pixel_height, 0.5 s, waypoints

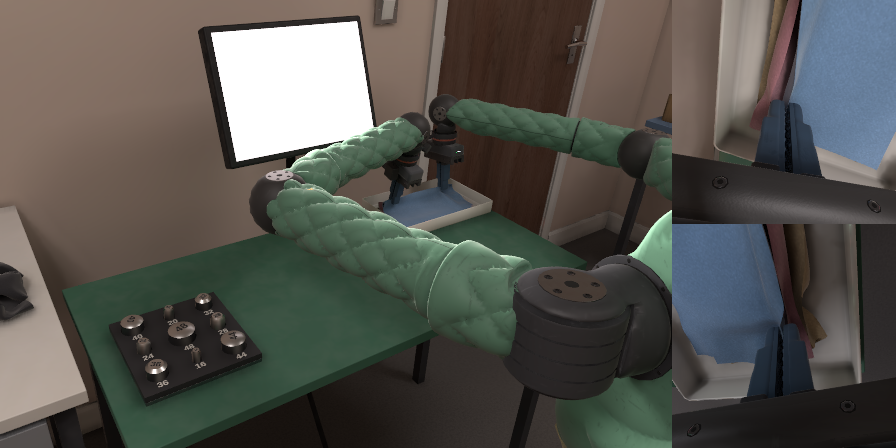R 326 683 1504, 8 99 -12, -54 14 83, 2. L 180 681 1401, -11 98 17, 54 21 -82, 2. Base. Camera 727, 2 48 88, 100 -4 0

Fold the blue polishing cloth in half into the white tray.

R441184044500500500499 L393197046500500500499 B500500500
